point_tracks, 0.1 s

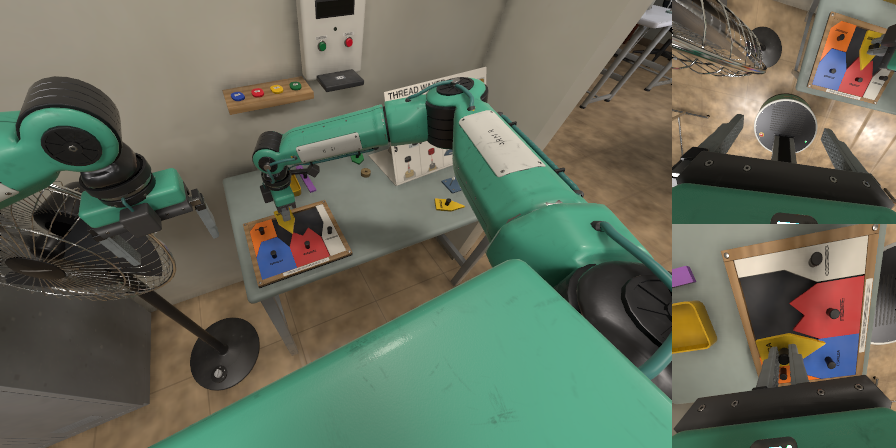R -143 -28 746, -1 61 79, 40 73 -56, 14. L -261 30 429, 0 62 79, 90 -34 27, 110. Camera 654, 0 -62 -79
0: (277.1, 181.4, 0.651)
1: (282.4, 208.7, 0.755)
2: (286.0, 217.2, 0.736)
10: (128.4, 188.1, 0.335)
11: (214.8, 227.7, 0.447)
12: (129.0, 256.8, 0.411)

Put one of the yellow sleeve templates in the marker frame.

0: (273.7, 187.1, 0.666)
1: (280.3, 214.7, 0.766)
2: (281.9, 219.8, 0.755)
10: (128.8, 188.4, 0.335)
11: (215.0, 227.8, 0.447)
12: (129.3, 256.9, 0.412)
